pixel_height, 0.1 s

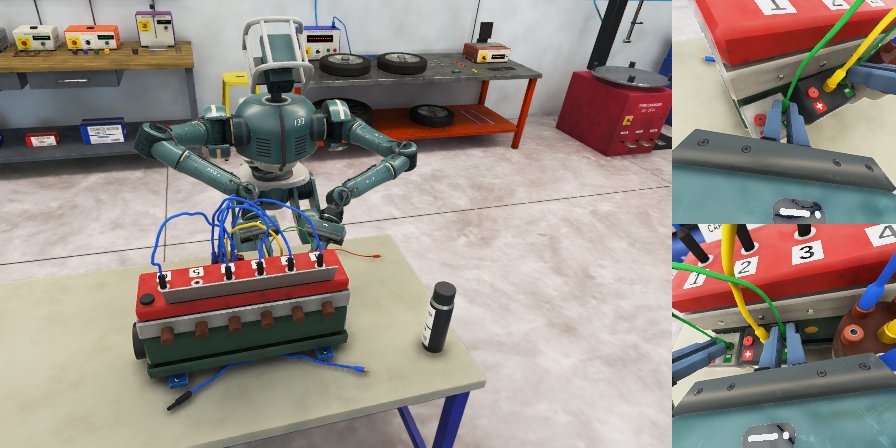R -148 777 1004, 37 54 -76, -91 4 -41, 9. L -26 802 1039, -31 56 -77, -93 -2 36, 9. Base. Camera 954, 3 54 84, 100 -5 0

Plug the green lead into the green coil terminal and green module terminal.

R268262168501500501491 L313262147502500500492 B500500500
